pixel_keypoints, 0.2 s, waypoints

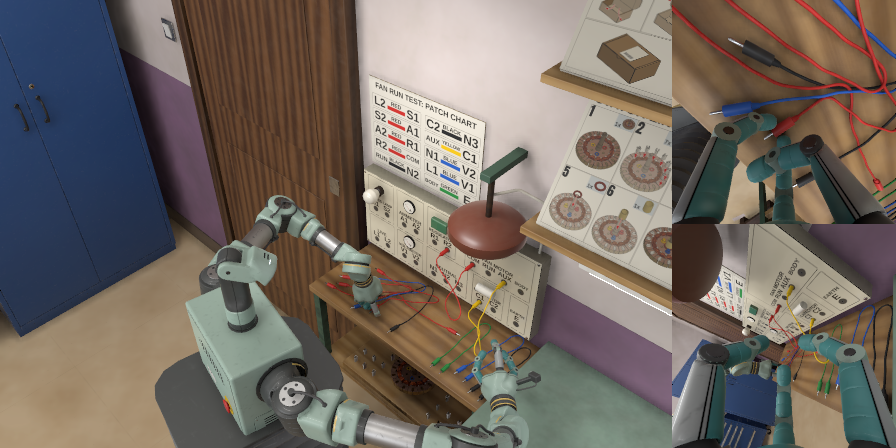R 402 326 1686, 4 -63 77, 7 77 63, 39, tips 0 -28 146, 24 14 146, -24 14 147. L 123 262 2101, 26 62 74, 68 -66 31, 28, tips 0 -28 102, 16 -9 147, -16 -9 146. Base. Camera 1551, -7 -77 -63

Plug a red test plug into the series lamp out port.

R662747500656675499655701502t500500500i500500500m500499499 L529592501541616500533628502t500500500i491504501m508504501 B500500500
